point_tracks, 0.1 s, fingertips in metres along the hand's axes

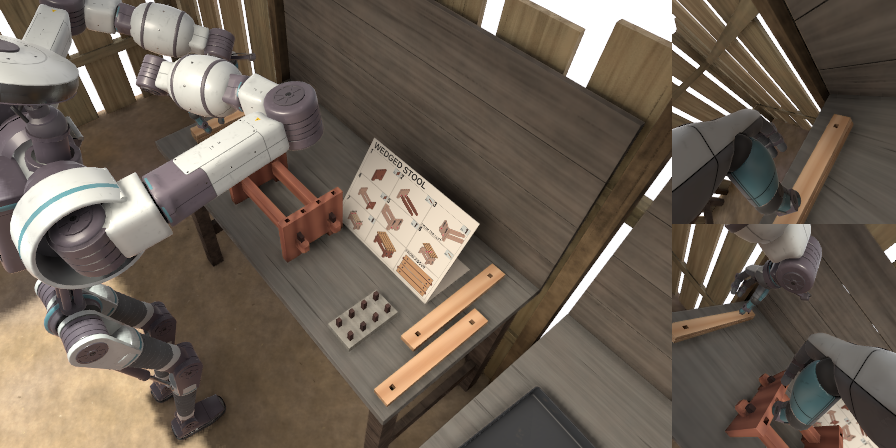R -365 -302 1525, 18 71 68, 63 -62 47, 16, tips 21 32 153, 23 84 155, 8 54 93. L -373 -495 1813, -9 64 76, 13 77 -63, 68, tips 21 -13 153, 30 -102 155, 6 -102 154. Base. Camera 1323, 0 -61 -79
0: (198.6, 86.3, 1.443)
1: (208.6, 125.2, 1.516)
2: (217.6, 118.9, 1.533)
3 thumb: (0.021, 0.032, 0.153)
4 index: (0.023, 0.084, 0.155)
5 middle: (0.008, 0.054, 0.093)
10: (228.0, 53.8, 1.722)
11: (230.2, 91.4, 1.785)
12: (230.2, 76.6, 1.841)
13 thumb: (0.021, -0.013, 0.153)
14 index: (0.030, -0.102, 0.155)
15 middle: (0.006, -0.102, 0.154)
base: (0.000, 0.000, 0.000)

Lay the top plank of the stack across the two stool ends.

0: (198.7, 86.7, 1.444)
1: (208.6, 125.6, 1.517)
2: (217.7, 119.3, 1.534)
3 thumb: (0.021, 0.033, 0.153)
5 middle: (0.009, 0.054, 0.093)
10: (230.6, 60.2, 1.755)
11: (234.3, 96.8, 1.820)
12: (230.4, 82.5, 1.872)
13 thumb: (0.021, -0.014, 0.153)
14 index: (0.030, -0.103, 0.155)
